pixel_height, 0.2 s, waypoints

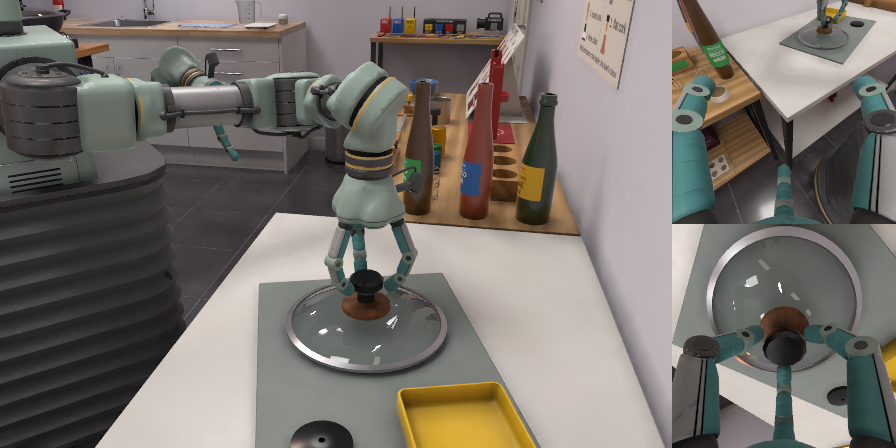R 39 392 697, 0 100 -1, 19 -1 -98, 49, tips 0 -32 146, 28 16 146, -29 17 146. L -205 314 1209, 64 40 -66, -51 -42 -75, 142, tips 0 82 147, 71 -41 147, -71 -41 147. Camera 476, 0 41 91, 100 1 0

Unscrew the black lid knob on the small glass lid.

R366277084501480500493t500504500i496498500m503498500 L238124163
